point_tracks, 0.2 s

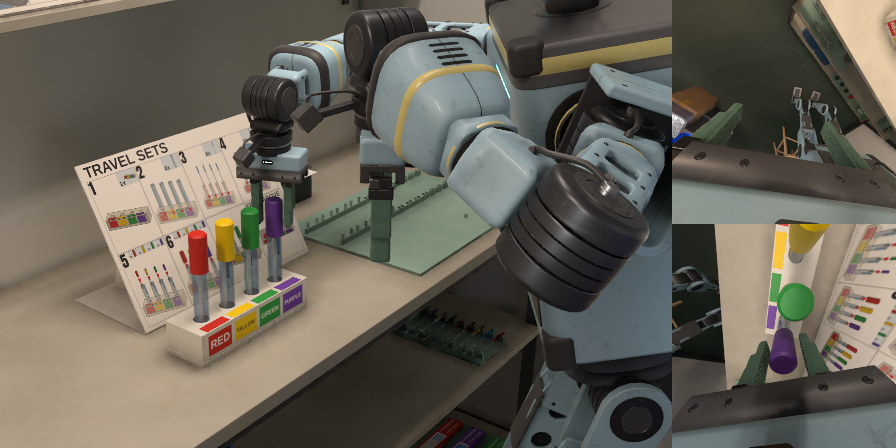R -105 -12 1609, 0 92 39, -97 -10 23, 42. L 50 4 1062, -1 92 40, 5 -40 92, 110. Base. Camera 807, 1 -92 -40
0: (270.8, 148.7, 1.562)
1: (290.3, 217.8, 1.602)
2: (255.5, 214.3, 1.617)
10: (382.8, 123.7, 1.015)
11: (380.5, 204.8, 1.122)
12: (379.2, 251.4, 1.003)
base: (0.000, 0.000, 0.000)

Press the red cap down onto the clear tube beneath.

0: (265.1, 150.9, 1.552)
1: (288.9, 220.8, 1.590)
2: (246.1, 216.4, 1.608)
